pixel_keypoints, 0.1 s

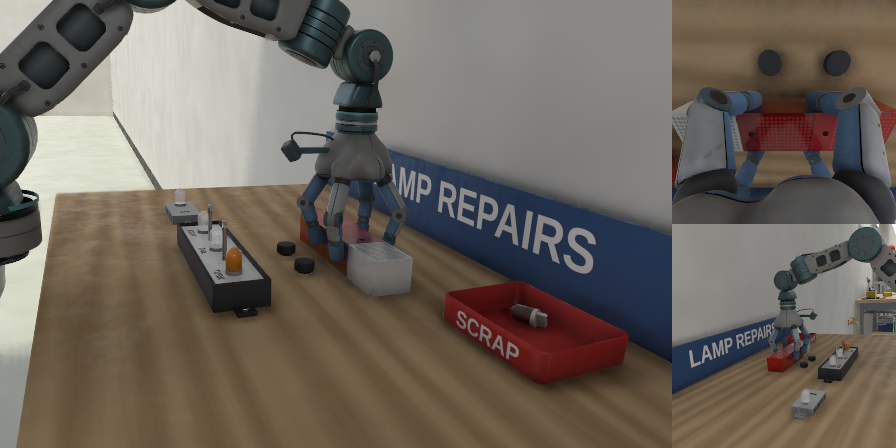R 21 23 835, -5 96 27, 36 -24 90, 85, tips 0 -52 157, 52 0 158, 0 52 158, -52 0 157. Base. Camera 1130, 5 -96 -27

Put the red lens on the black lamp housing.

R517399499502531509522509490t500516496i476500494m500475494r525500494 B500500500
